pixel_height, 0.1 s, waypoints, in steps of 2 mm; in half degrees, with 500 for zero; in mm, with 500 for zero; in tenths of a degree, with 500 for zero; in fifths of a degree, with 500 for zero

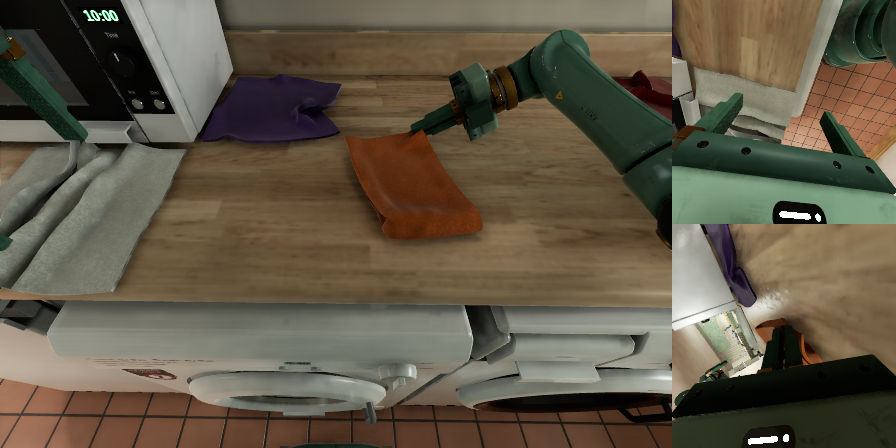R 154 298 456, -84 54 0, 54 84 -2, 4. L -254 156 175, 0 99 11, -1 11 -99, 108. Base. Head 0 52. Camera 1242, 0 78 62, 100 0 0

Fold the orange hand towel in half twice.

R416126475500500500515 L028173543500500499500 B500500500 E500502
